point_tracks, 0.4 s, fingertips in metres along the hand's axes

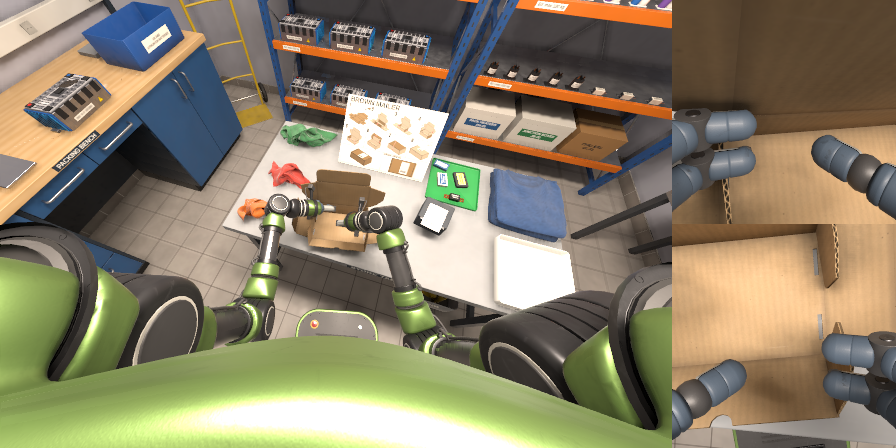R 77 11 844, 6 14 99, 99 10 -7, 41, tips 0 -30 130, 12 28 131, -12 29 131. L -50 -77 926, 35 -16 92, 93 17 -32, 30, tips 0 24 129, 12 -23 131, -12 -23 131. Base. Camera 872, 0 -45 -89
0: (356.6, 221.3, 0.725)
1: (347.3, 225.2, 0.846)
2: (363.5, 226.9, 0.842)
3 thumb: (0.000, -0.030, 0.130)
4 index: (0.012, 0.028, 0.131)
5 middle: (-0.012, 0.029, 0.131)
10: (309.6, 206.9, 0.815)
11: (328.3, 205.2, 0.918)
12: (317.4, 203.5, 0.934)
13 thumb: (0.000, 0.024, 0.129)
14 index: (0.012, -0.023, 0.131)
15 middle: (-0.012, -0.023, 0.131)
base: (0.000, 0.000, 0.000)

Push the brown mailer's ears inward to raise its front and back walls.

0: (367.7, 227.0, 0.720)
1: (351.6, 230.4, 0.833)
2: (363.5, 232.0, 0.840)
3 thumb: (0.000, -0.018, 0.125)
4 index: (0.012, 0.020, 0.128)
5 middle: (-0.012, 0.020, 0.128)
10: (309.6, 207.9, 0.823)
11: (329.0, 206.2, 0.924)
12: (317.2, 204.5, 0.942)
15 middle: (-0.012, -0.031, 0.135)
base: (0.000, 0.000, -0.001)
